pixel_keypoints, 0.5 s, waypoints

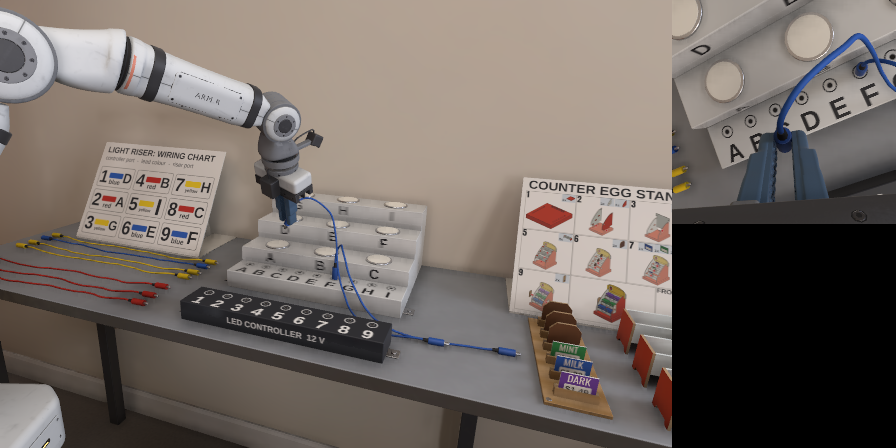R -100 -16 887, 2 75 66, 77 41 -49, 11. Base. Camera 427, 3 -96 -29

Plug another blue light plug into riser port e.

R461464520471512533479514544 B500500500
